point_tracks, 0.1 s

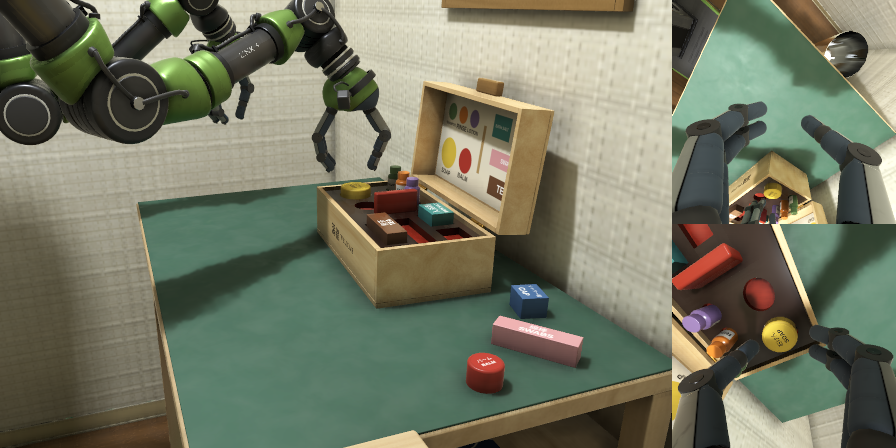R 25 -106 1038, 1 94 34, -100 -1 7, 53, tips 0 -36 145, 12 35 146, -12 34 146. L -206 -214 1197, 0 94 34, 58 -28 77, 36, tips 0 27 145, 12 -26 146, -12 -26 146. Base. Camera 397, 0 -94 -34
0: (349.6, 87.5, 0.996)
1: (371.9, 160.1, 1.035)
2: (328.3, 159.9, 1.040)
3: (0.000, -0.036, 0.145)
4: (0.012, 0.035, 0.146)
5: (-0.012, 0.034, 0.146)
10: (224.8, 48.0, 1.156)
11: (238.9, 110.2, 1.219)
12: (218.2, 114.4, 1.175)
13: (0.000, 0.027, 0.145)
14: (0.012, -0.026, 0.146)
15: (-0.012, -0.026, 0.146)
base: (0.000, 0.000, 0.000)

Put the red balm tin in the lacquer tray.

0: (346.6, 87.1, 0.977)
1: (368.1, 161.3, 1.015)
2: (326.3, 160.9, 1.021)
3: (0.000, -0.033, 0.145)
4: (0.012, 0.032, 0.146)
5: (-0.012, 0.032, 0.146)
10: (224.8, 48.0, 1.156)
11: (238.9, 110.1, 1.218)
12: (218.2, 114.3, 1.175)
13: (0.000, 0.028, 0.145)
